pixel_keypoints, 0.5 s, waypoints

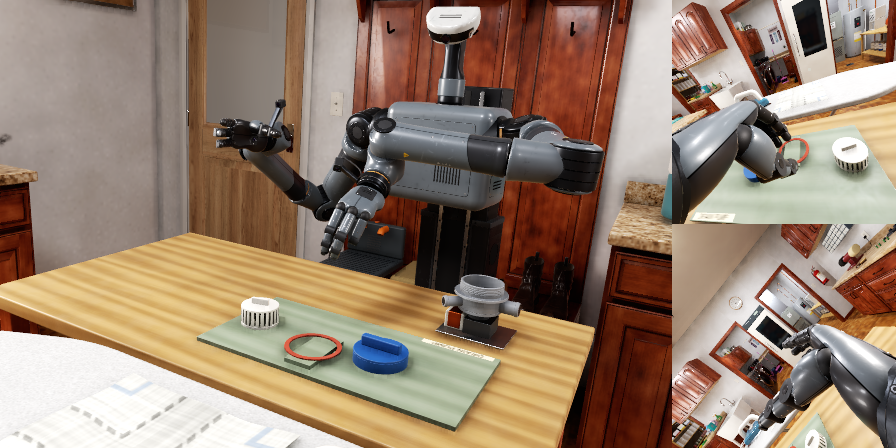R -187 -202 1250, 34 20 -92, -93 -5 -35, 96, tips 17 -13 122, 29 106 123, 6 107 125, -18 107 121. L -6 45 1055, -40 92 3, 14 3 99, 29, tips 17 -24 124, 26 -69 125, 6 -69 125, -13 -41 67. Base. Camera 455, 6 -97 -24

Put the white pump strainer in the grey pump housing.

R404357500 L455464496438557496426555505t500500500i500500500m500500500r500500500 B500500500
